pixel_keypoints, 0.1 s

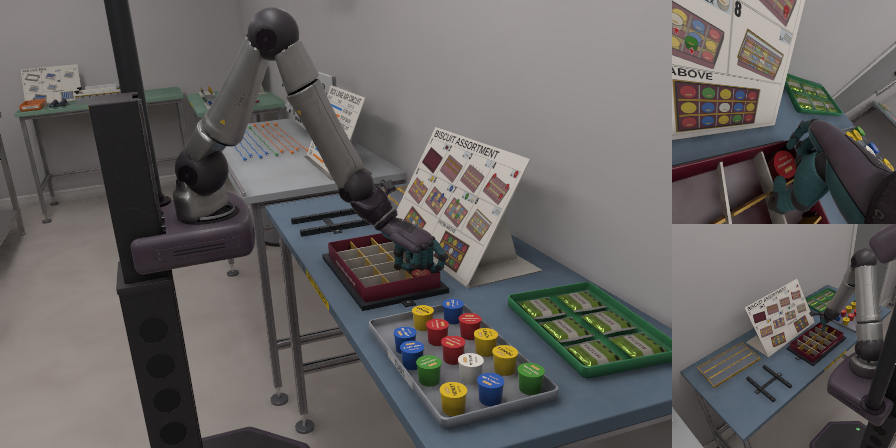R 185 107 1361, 18 92 35, 87 2 -49, 27, tips 16 17 107, 16 75 108, 6 44 65, -10 41 58, -21 41 52. Base. Camera 1460, -7 -94 -34

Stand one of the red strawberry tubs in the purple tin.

R577492499573567500595569497t500499500i499500500m500500500r500500500l500500500
